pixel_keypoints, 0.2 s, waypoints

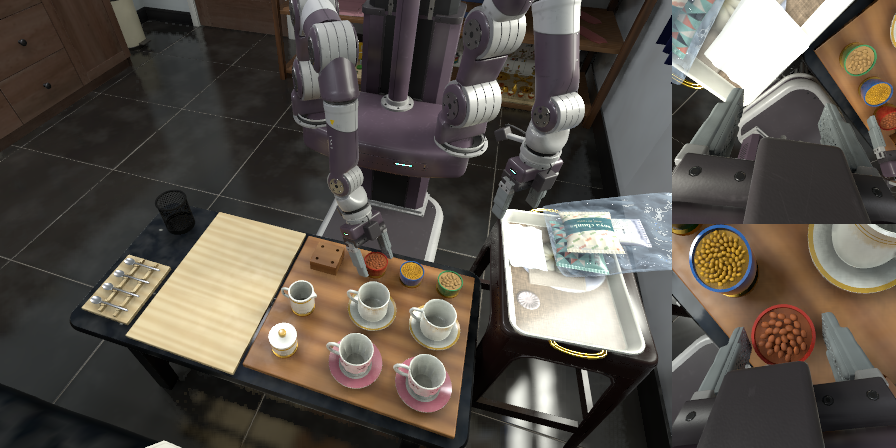R 96 94 980, 34 87 37, -76 48 -44, 74. L 386 -40 854, 1 69 73, -93 27 -24, 78. Base. Camera 822, -1 -69 -73

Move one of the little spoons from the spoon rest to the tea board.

R522485491 L697404500659480500696462500 B500500500
